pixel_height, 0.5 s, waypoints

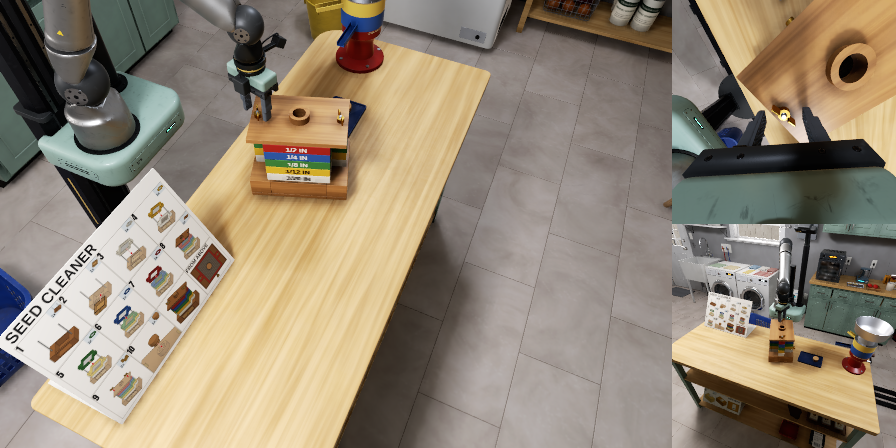R -176 827 910, 0 100 -1, 79 0 -61, 52. Base. Camera 1052, 1 82 57, 100 -1 0

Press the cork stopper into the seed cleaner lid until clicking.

R257108225501414500500 B500500500
